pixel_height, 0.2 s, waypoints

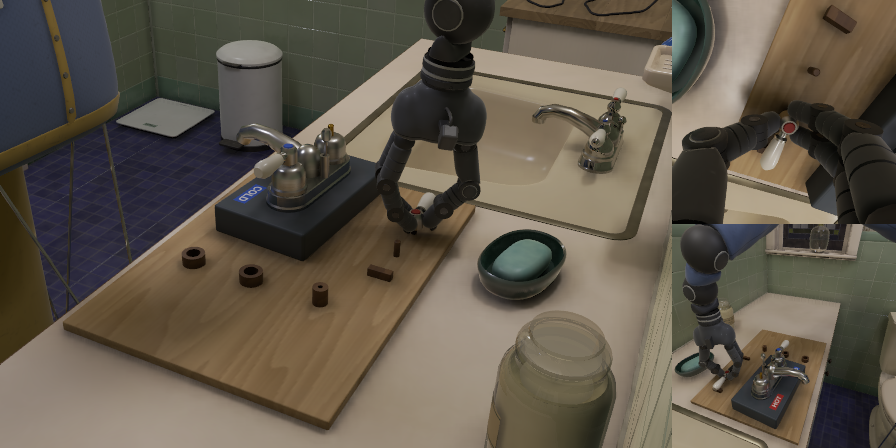R 121 499 858, -8 100 1, -100 -8 5, 7, tips 0 -15 176, 15 13 177, -15 17 178. Camera 543, 1 52 86, 100 -3 0

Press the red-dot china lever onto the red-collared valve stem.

R421193072500500500493t500522489i500484493m500480492
